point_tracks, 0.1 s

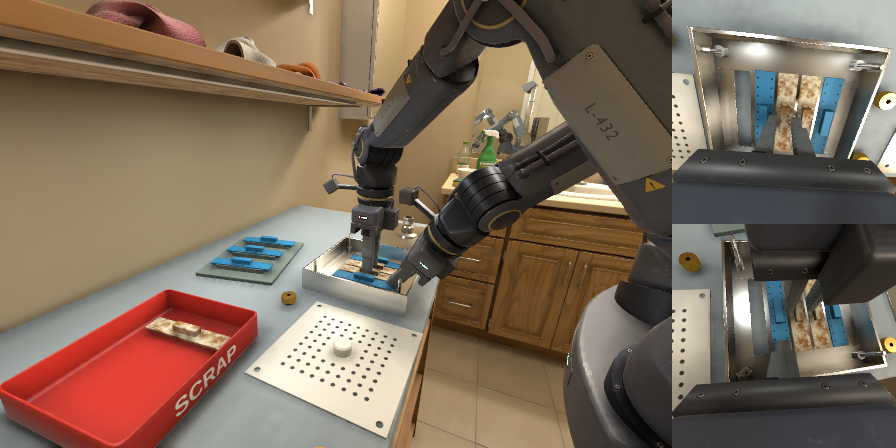R 109 103 571, -46 61 65, 49 -43 76, 0. L 68 74 618, -3 95 32, 44 -28 86, 20. Base. Camera 301, 3 -95 -31
0: (438.4, 241.5, 0.493)
1: (392.5, 282.3, 0.563)
2: (396.3, 276.1, 0.578)
10: (373.4, 201.8, 0.580)
11: (372.5, 256.8, 0.635)
12: (365.7, 264.4, 0.601)
base: (0.000, 0.000, 0.000)

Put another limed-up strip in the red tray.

0: (437.0, 246.6, 0.497)
1: (392.3, 287.2, 0.567)
2: (396.0, 280.9, 0.582)
10: (373.1, 206.6, 0.583)
11: (372.2, 260.8, 0.639)
12: (365.3, 268.6, 0.605)
